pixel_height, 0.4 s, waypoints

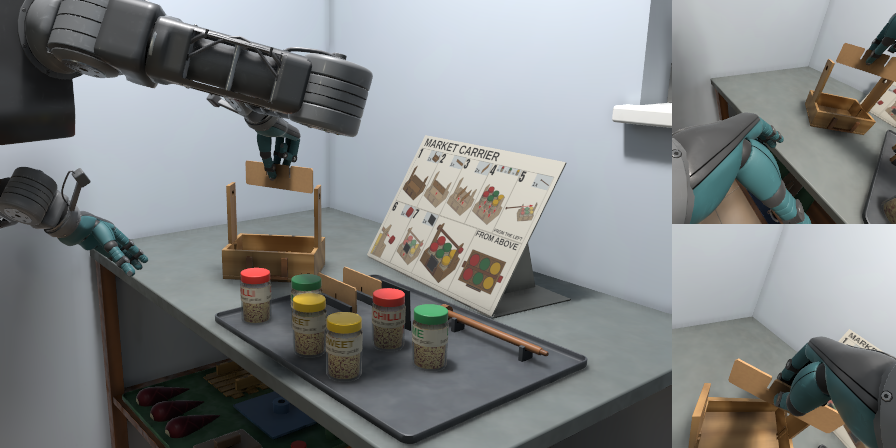R -123 261 1436, -5 98 19, 57 -13 81, 0, tips 15 39 124, 23 53 125, 7 53 125, -10 42 56. L -359 389 1221, 69 72 -3, 11 -15 -98, 96, tips 15 12 123, 21 -106 124, 4 -106 125, -13 -107 122. Base. Camera 474, 0 25 97, 100 0 0

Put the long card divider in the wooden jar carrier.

R272224102500499500501t501511496i499495498m499495498r500500500 L133264084500500500500 B500500500
